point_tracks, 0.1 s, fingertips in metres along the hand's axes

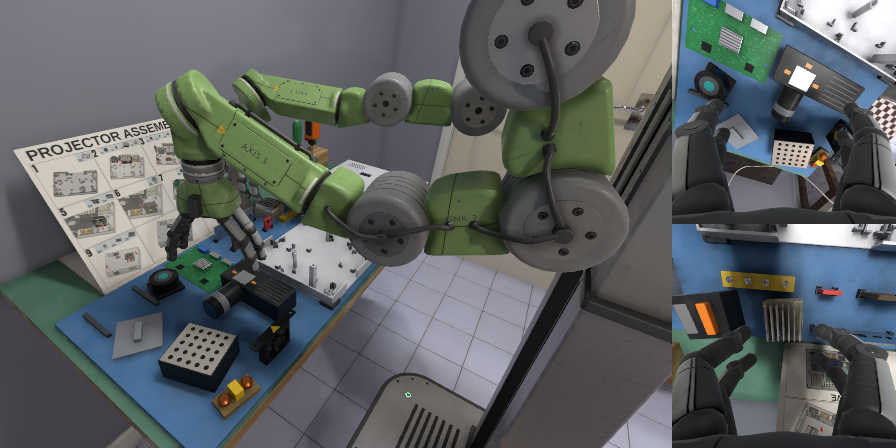R -196 -96 913, -3 81 58, -45 50 -73, 69, tips 18 -43 147, 18 42 147, -18 42 147, -18 -42 147. L -209 53 595, -6 84 53, 99 13 -9, 126, tips 18 74 147, 18 -74 147, -18 -74 147, -18 74 147. Base. Camera 506, 6 -84 -53
0: (258.4, 145.6, 0.844)
1: (272.4, 180.9, 0.946)
2: (252.3, 194.9, 0.880)
3 thumb: (0.018, -0.043, 0.147)
4 index: (0.018, 0.042, 0.147)
5 middle: (-0.018, 0.042, 0.147)
6 ring: (-0.018, -0.042, 0.147)
10: (206.8, 192.3, 0.532)
11: (256.4, 258.8, 0.589)
12: (177.1, 247.5, 0.602)
13 thumb: (0.018, 0.074, 0.147)
14 index: (0.018, -0.074, 0.147)
15 middle: (-0.018, -0.074, 0.147)
16 ring: (-0.018, 0.074, 0.147)
base: (0.000, 0.000, 0.000)

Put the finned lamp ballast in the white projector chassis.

0: (258.4, 146.5, 0.845)
1: (272.4, 181.6, 0.947)
2: (252.3, 195.7, 0.882)
10: (206.8, 192.6, 0.532)
11: (256.3, 259.0, 0.589)
12: (177.1, 247.7, 0.602)
